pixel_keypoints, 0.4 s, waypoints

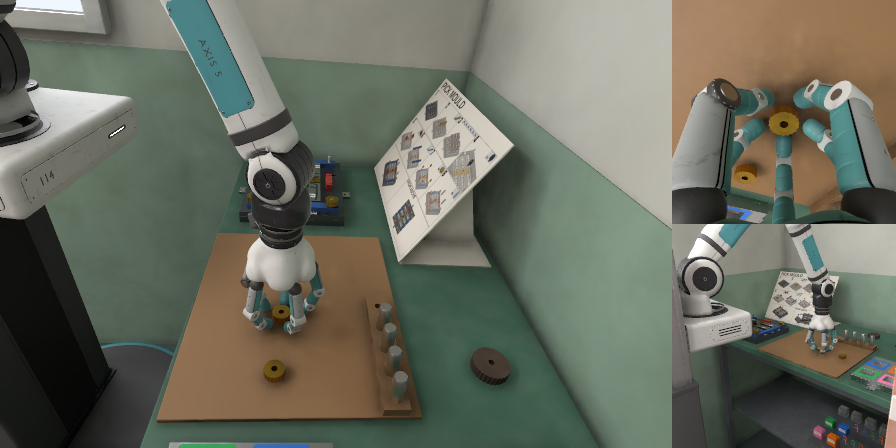R -88 140 635, -8 82 57, 92 29 -28, 42, tips 0 -29 146, 27 -9 147, 17 23 146, -17 23 147, -27 -9 147. Base. Camera 502, 8 -82 -56

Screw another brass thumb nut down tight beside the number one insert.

R445542500432621497458636503t500508500i492503500m496493500r505493500l509503500 B500500500
